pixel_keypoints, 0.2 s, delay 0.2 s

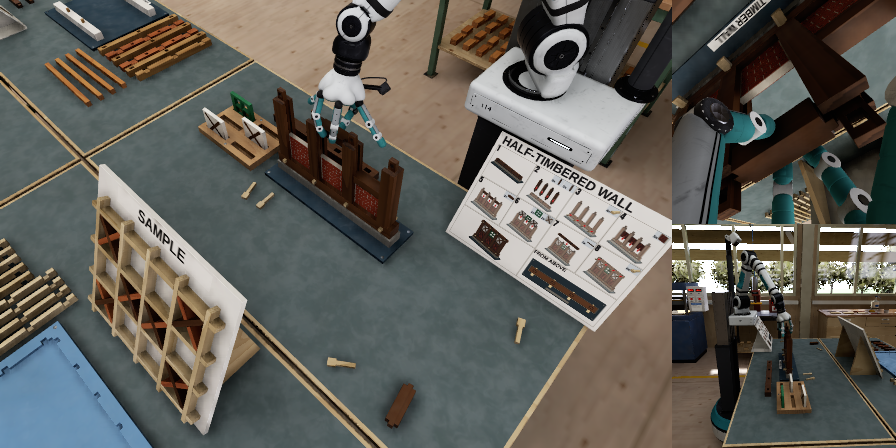R -6 -220 1071, -19 75 64, -66 38 -65, 30, tips 0 -26 144, 116 -38 126, 15 16 151, -14 17 150, -115 -38 127. Base. Camera 1007, -1 -59 -81

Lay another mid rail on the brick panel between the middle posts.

R506320545501384537492390547t500504498i500500500m499496499r501496499l500500500 B500500500
